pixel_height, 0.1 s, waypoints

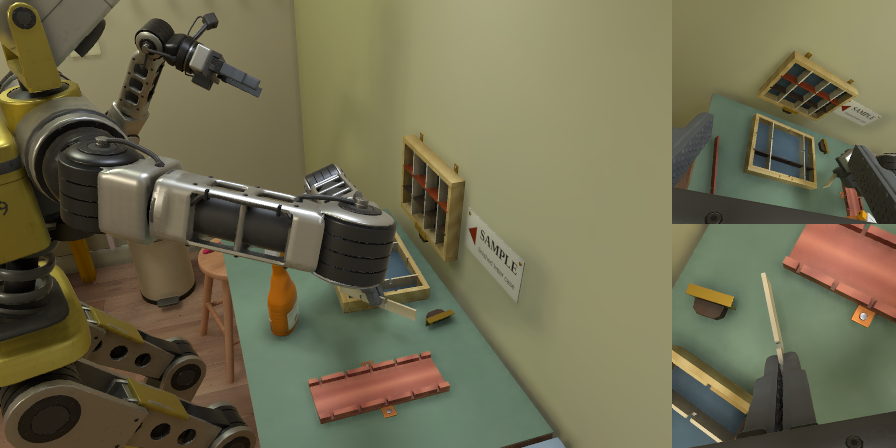R 48 597 730, 37 90 -24, -55 0 -84, 2. L -175 333 1071, 88 46 -10, 12 -41 -90, 110. Base. Camera 666, -2 52 85, 100 3 0

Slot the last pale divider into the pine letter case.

R374274070501465500498 L253086333 B500500500
